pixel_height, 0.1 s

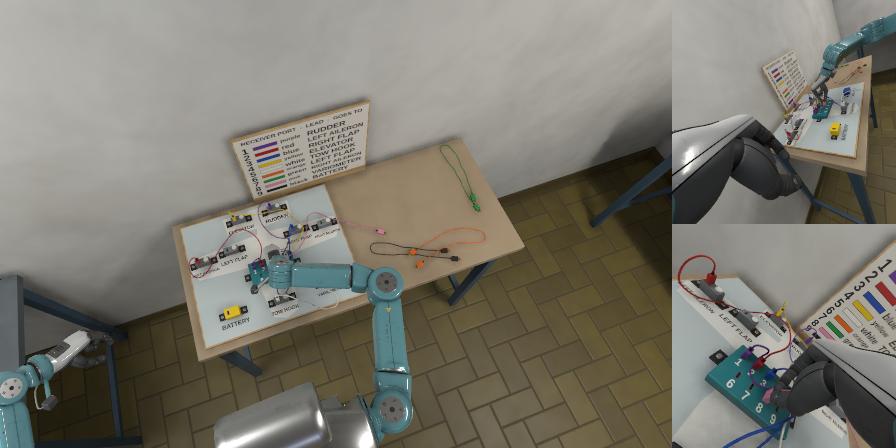R -217 1280 464, 0 100 0, -33 0 94, 0, tips 15 38 124, 17 52 125, 6 44 70. L -616 1115 176, 30 95 7, -34 17 -92, 15, tips 15 -26 125, 15 -67 125, 6 -43 74. Base. Camera 1356, -2 90 43, 100 2 0

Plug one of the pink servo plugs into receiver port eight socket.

R275265073500500500500t500502500i500498499m500500497 L104349242500500500501t500499499i500500500m500500500 B500500500
